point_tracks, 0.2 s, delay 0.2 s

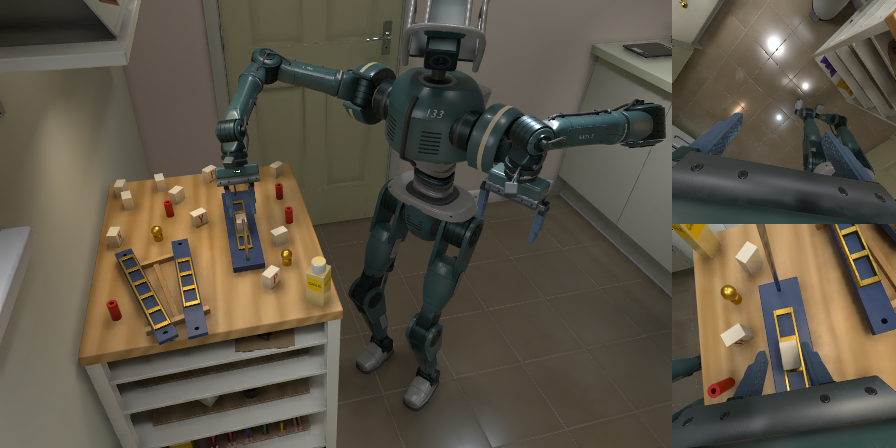R -248 -35 1317, 11 98 18, -96 15 -23, 46. L 363 -1 1058, -2 79 61, -73 -42 53, 110. Base. Camera 1845, 2 -79 -61
0: (234.9, 164.8, 1.296)
1: (254.1, 208.1, 1.325)
2: (229.1, 211.8, 1.310)
10: (519.0, 174.5, 0.985)
11: (478.2, 210.0, 1.092)
12: (534.1, 235.9, 1.023)
base: (0.000, 0.000, 0.000)

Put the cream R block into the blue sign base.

0: (239.4, 160.6, 1.273)
1: (262.9, 198.6, 1.337)
2: (242.9, 208.4, 1.299)
10: (519.0, 174.6, 0.985)
11: (478.2, 210.0, 1.092)
12: (534.1, 236.0, 1.023)
